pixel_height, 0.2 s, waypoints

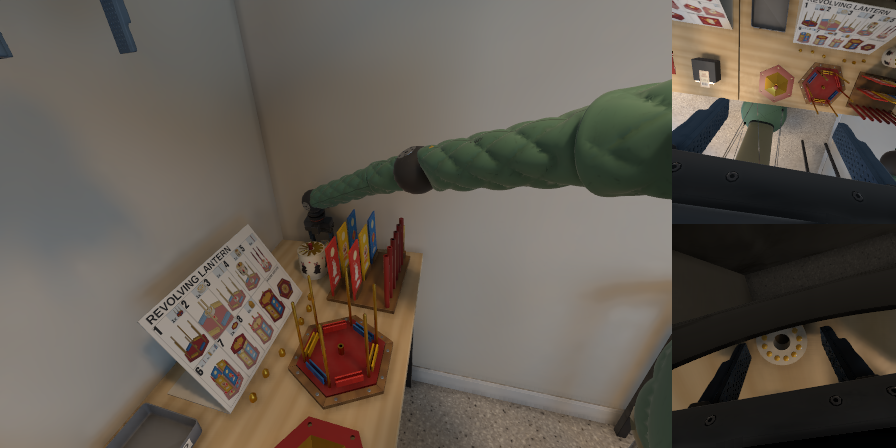R -119 682 1099, 6 99 15, 94 -1 -34, 74. L -267 -36 361, 0 100 0, 39 0 92, 110. Base. Camera 710, -5 48 88, 100 9 0

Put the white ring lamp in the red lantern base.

R322241025 L068041747500500500500 B500500500
